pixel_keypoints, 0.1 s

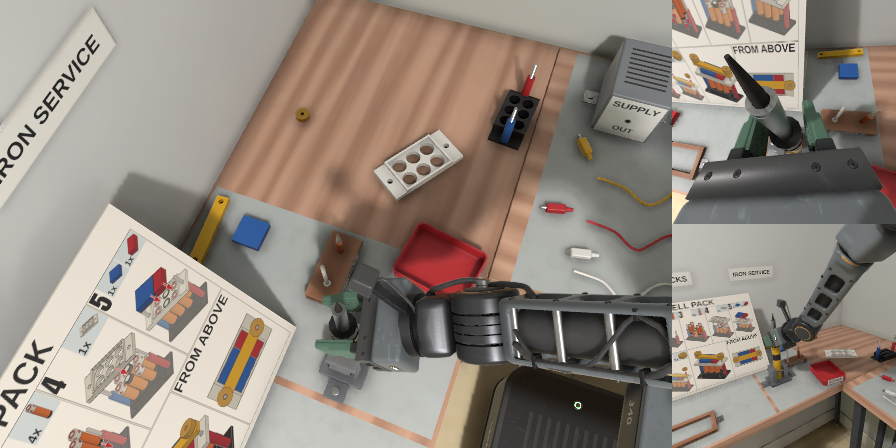R -1 123 665, -83 11 54, 15 -90 40, 44. Camera 828, -8 -41 -91

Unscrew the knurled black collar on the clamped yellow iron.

R589639505496676506499622495
